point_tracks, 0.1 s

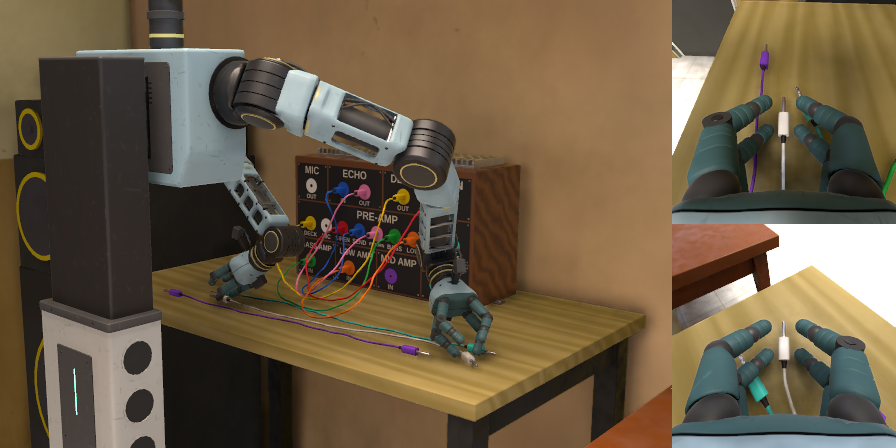R 232 210 1527, 18 70 -69, -98 4 -21, 24, tips 19 -20 131, 19 20 131, -19 20 131, -19 -20 131. L -248 139 1916, -63 47 62, 64 -14 76, 24, tips 18 20 131, 19 -20 131, -19 -20 131, -19 20 131. Base. Camera 511, 0 -98 -18
0: (448.5, 290.5, 1.610)
1: (478.3, 341.2, 1.531)
2: (454.8, 342.8, 1.522)
3: (0.019, -0.020, 0.131)
4: (0.019, 0.020, 0.131)
5: (-0.019, 0.020, 0.131)
6: (-0.019, -0.020, 0.131)
10: (254.3, 262.0, 1.842)
11: (230.2, 284.1, 1.933)
12: (215.7, 287.8, 1.899)
13: (0.018, 0.020, 0.131)
14: (0.019, -0.020, 0.131)
15: (-0.019, -0.020, 0.131)
16: (-0.019, 0.020, 0.131)
base: (0.000, 0.000, 0.000)

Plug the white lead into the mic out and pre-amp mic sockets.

0: (448.4, 293.4, 1.611)
1: (475.3, 344.5, 1.532)
2: (457.8, 345.8, 1.525)
3: (0.019, -0.015, 0.131)
4: (0.019, 0.014, 0.131)
5: (-0.019, 0.016, 0.131)
6: (-0.019, -0.015, 0.131)
10: (253.7, 264.6, 1.843)
11: (228.3, 287.2, 1.930)
12: (217.2, 290.1, 1.905)
13: (0.018, 0.014, 0.131)
14: (0.019, -0.015, 0.131)
15: (-0.019, -0.015, 0.131)
16: (-0.019, 0.015, 0.131)
